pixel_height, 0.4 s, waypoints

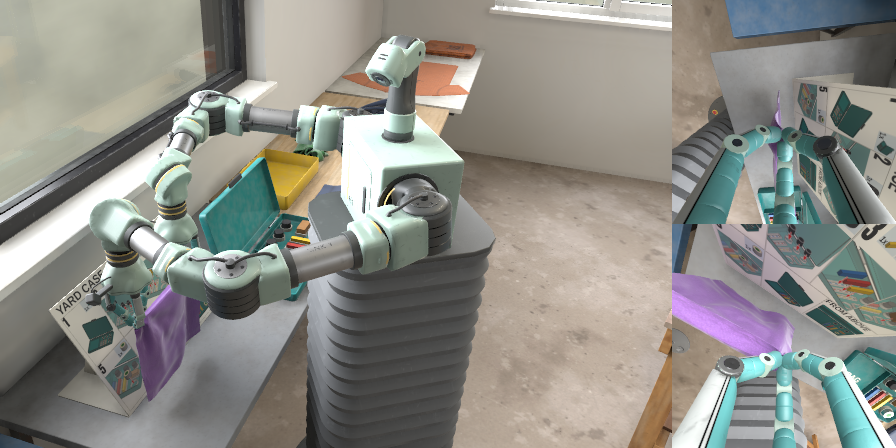R -327 810 1118, 1 100 -1, 25 1 97, 0, tips 0 -10 144, 5 2 142, -5 3 142. L -383 812 945, 0 100 0, -99 0 -13, 0, tips 0 5 147, 8 -7 147, -8 -3 145. Base. Camera 1079, 2 52 86, 100 -4 0

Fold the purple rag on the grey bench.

R180270267501500500521t500521487i476487480m524486479 L132319266499500500537t500471478i467521469m531517473 B500500500
